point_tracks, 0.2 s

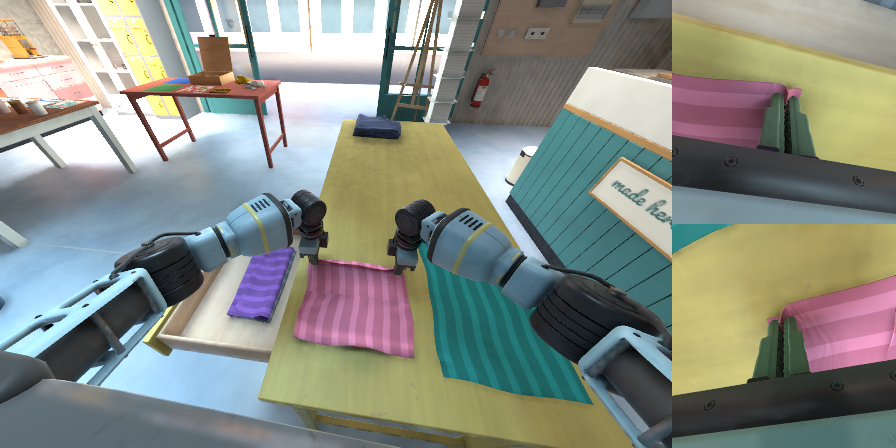R 185 136 669, -1 73 68, -13 68 -72, 3. L -67 111 697, 1 73 68, 12 -68 72, 3. Base. Head 9 43. Camera 1369, 0 -73 -68
0: (405.9, 241.5, 0.587)
1: (396.7, 265.3, 0.678)
2: (397.2, 271.7, 0.661)
10: (310.2, 231.4, 0.615)
11: (314.3, 255.7, 0.705)
12: (312.9, 261.5, 0.689)
base: (0.000, 0.000, 0.000)
head: (0.149, 0.749)

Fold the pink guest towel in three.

0: (406.4, 241.7, 0.585)
1: (397.2, 266.1, 0.674)
2: (397.7, 271.6, 0.660)
10: (310.0, 231.3, 0.614)
11: (314.0, 255.4, 0.705)
12: (312.4, 261.9, 0.687)
